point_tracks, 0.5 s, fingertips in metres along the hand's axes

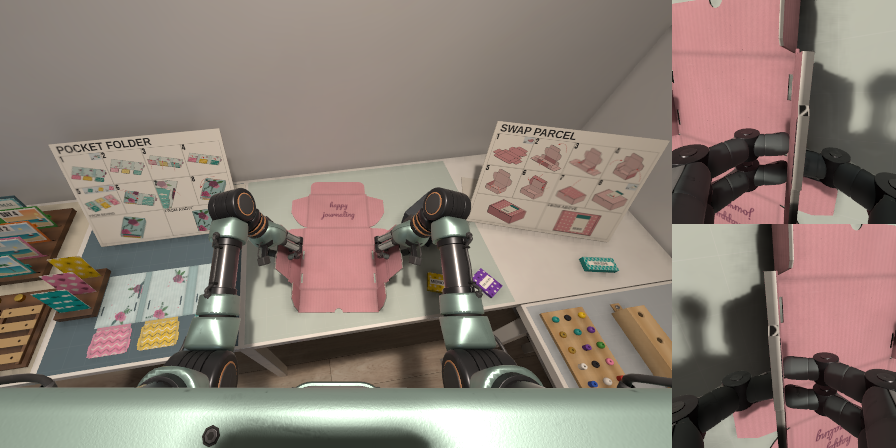R 135 82 762, -39 51 77, -92 -22 -33, 0, tips 0 -9 127, 12 6 129, -12 6 129. L -119 84 760, 40 51 76, -92 23 33, 0, tips 0 12 127, 12 -3 129, -12 -3 129. Base. Head 0 56. Camera 1545, 0 -56 -83
0: (411.9, 232.1, 0.670)
1: (388.2, 254.3, 0.765)
2: (381.8, 252.9, 0.758)
3 thumb: (0.000, -0.009, 0.127)
4 index: (0.012, 0.006, 0.129)
5 middle: (-0.012, 0.006, 0.129)
10: (264.5, 232.7, 0.668)
11: (287.7, 254.9, 0.763)
12: (294.1, 253.4, 0.757)
13 thumb: (0.000, 0.012, 0.127)
14 index: (0.012, -0.003, 0.129)
15 middle: (-0.012, -0.003, 0.129)
base: (0.000, 0.000, 0.000)
head: (0.001, 0.979)

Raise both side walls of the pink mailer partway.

0: (421.7, 238.4, 0.695)
1: (400.1, 259.6, 0.792)
2: (393.8, 258.5, 0.787)
3 thumb: (0.000, 0.001, 0.122)
4 index: (0.012, -0.003, 0.123)
5 middle: (-0.012, -0.003, 0.123)
10: (254.5, 238.9, 0.695)
11: (275.5, 260.0, 0.792)
12: (281.9, 258.8, 0.786)
13 thumb: (0.000, 0.002, 0.122)
14 index: (0.012, 0.006, 0.122)
15 middle: (-0.012, 0.006, 0.122)
